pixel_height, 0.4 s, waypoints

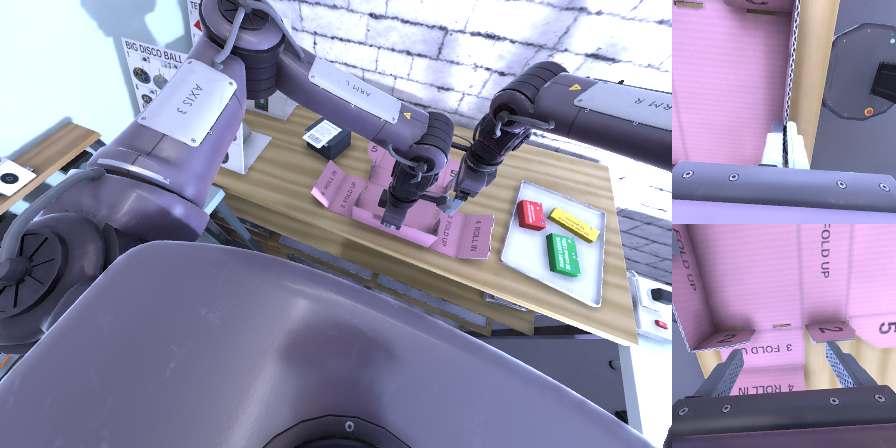R 311 496 344, 0 100 0, 41 0 91, 93. L 147 540 285, 0 100 1, -41 1 -91, 3. Base. Head 24 62. Camera 601, 0 89 46, 100 0 0

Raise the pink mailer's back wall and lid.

R450185068500500500500 L388222055499500500498 B500500500
